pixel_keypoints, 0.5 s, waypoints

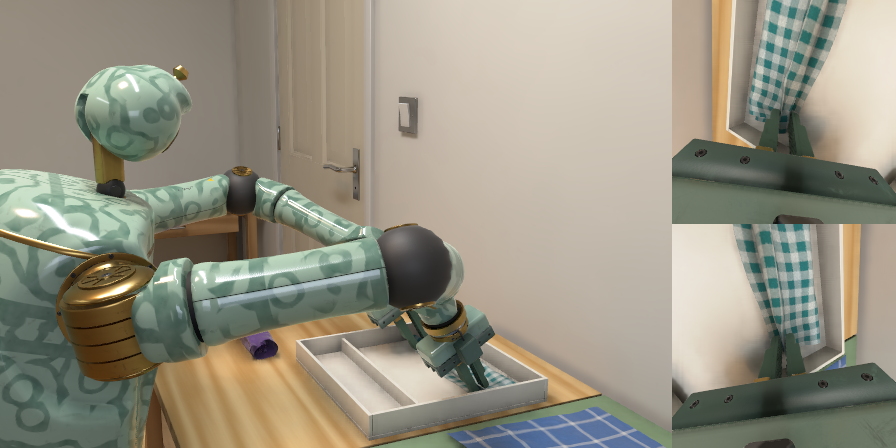R 227 257 1145, 44 79 43, 79 -56 23, 8. L 155 215 1333, 49 82 31, -80 56 -23, 14. Base. Camera 521, -1 -98 -21

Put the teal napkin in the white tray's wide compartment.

R612653499630744498647722500 L551592500573677499590657500 B500500500
